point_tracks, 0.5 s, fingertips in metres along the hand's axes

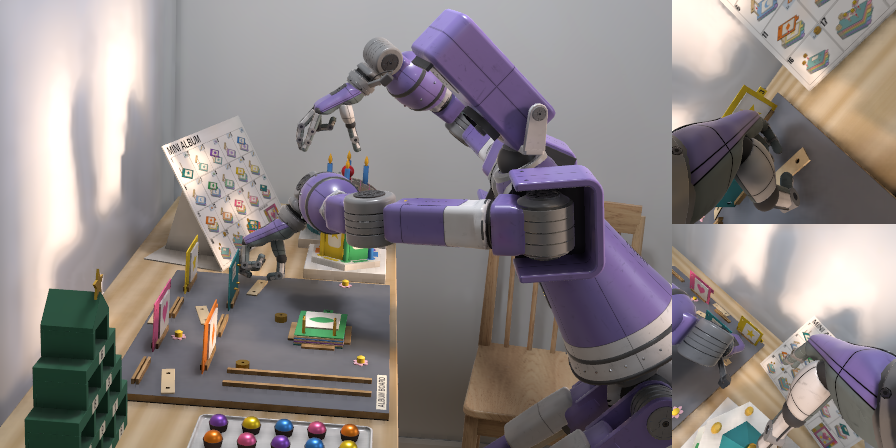R -14 -169 2240, -6 96 28, -99 -2 -13, 96, tips 15 -12 123, 23 102 125, 6 107 125, -10 40 66. L -161 119 2155, -10 99 3, 98 11 -17, 18, tips 17 -24 107, 17 -70 107, 6 -43 74, -10 -41 66. Base. Camera 763, 6 -96 -28
0: (332.0, 89.6, 2.206)
1: (355.2, 145.6, 2.247)
2: (302.0, 143.8, 2.232)
3 thumb: (0.015, -0.012, 0.123)
4 index: (0.023, 0.102, 0.125)
5 middle: (0.006, 0.107, 0.125)
6 ring: (-0.010, 0.040, 0.066)
10: (263.5, 222.8, 2.151)
11: (266.5, 281.1, 2.152)
12: (249.0, 279.0, 2.158)
13 thumb: (0.017, -0.024, 0.107)
14 index: (0.017, -0.070, 0.107)
15 middle: (0.006, -0.043, 0.074)
16 ring: (-0.010, -0.041, 0.066)
base: (0.000, 0.000, 0.000)

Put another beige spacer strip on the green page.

0: (332.0, 89.6, 2.206)
1: (355.2, 145.7, 2.247)
2: (302.0, 143.8, 2.232)
4 index: (0.023, 0.106, 0.124)
10: (263.0, 230.9, 2.156)
11: (266.1, 289.1, 2.156)
12: (248.5, 287.0, 2.163)
15 middle: (0.007, -0.043, 0.074)
16 ring: (-0.010, -0.041, 0.065)
